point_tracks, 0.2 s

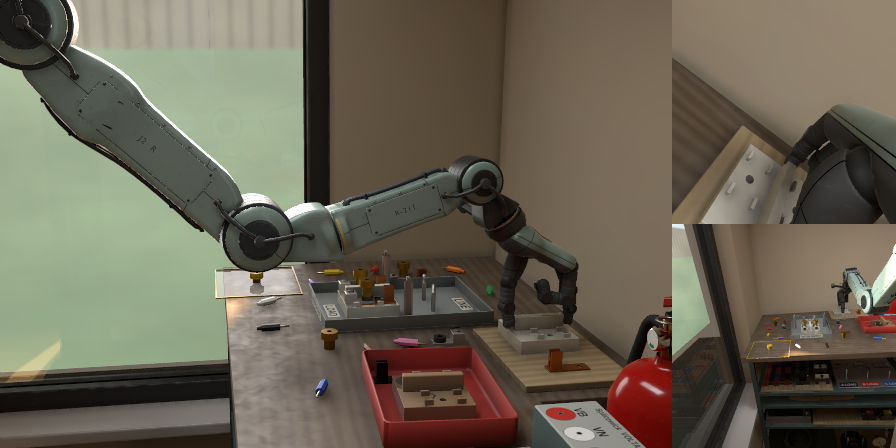R 329 149 1330, 0 98 22, 99 -3 15, 53, tips 19 8 149, 19 106 150, 8 53 88, -13 48 78. Base. Camera 500, 0 -97 -22
0: (541.4, 243.1, 1.304)
1: (516.0, 316.0, 1.324)
2: (558.5, 313.6, 1.335)
3: (0.019, 0.008, 0.149)
4: (0.019, 0.106, 0.150)
5: (0.008, 0.053, 0.088)
6: (-0.013, 0.048, 0.078)
base: (0.000, 0.000, 0.000)

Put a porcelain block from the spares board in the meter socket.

0: (541.7, 239.5, 1.302)
1: (520.9, 312.2, 1.324)
2: (554.1, 310.4, 1.333)
3: (0.020, 0.032, 0.147)
4: (0.022, 0.080, 0.148)
5: (0.008, 0.052, 0.084)
6: (-0.013, 0.048, 0.074)
base: (0.000, 0.000, 0.001)
